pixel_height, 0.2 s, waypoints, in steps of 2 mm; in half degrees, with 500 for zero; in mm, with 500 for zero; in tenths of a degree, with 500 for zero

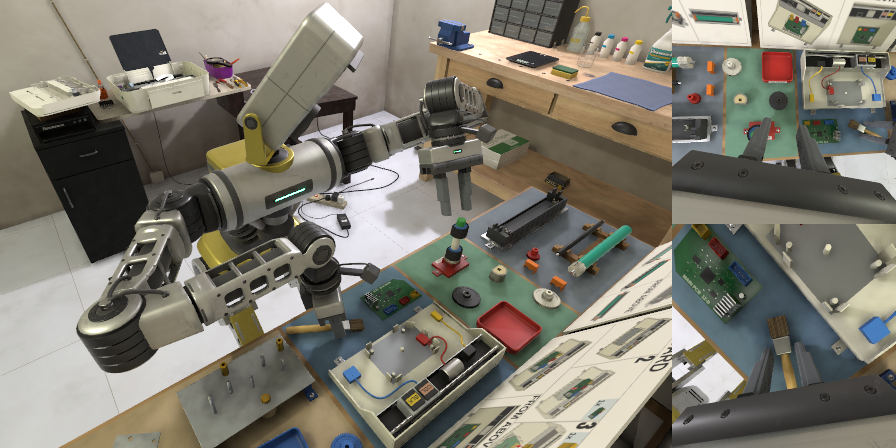R 11 636 500, 22 97 3, 13 0 -99, 31. L 238 465 646, 18 88 -43, -92 0 -39, 36. Base. Camera 1503, 1 62 78, 100 -1 0

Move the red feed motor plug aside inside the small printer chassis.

R336318440500500500500 B500500500
